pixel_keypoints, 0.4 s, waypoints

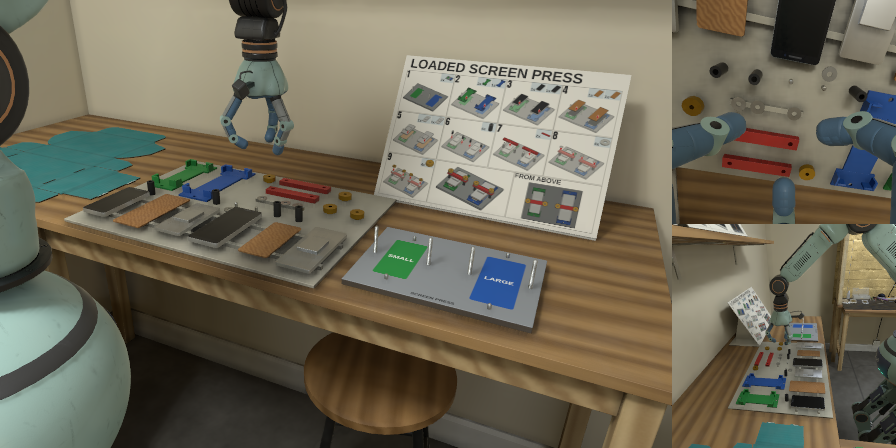R -132 -145 984, -3 91 42, -73 -31 62, 56, tips 0 -39 143, 30 17 138, -30 17 138. Base. Camera 424, 3 -90 -42

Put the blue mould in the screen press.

R401309635414403628394389630t500502496i503502501m497502501 B500500500
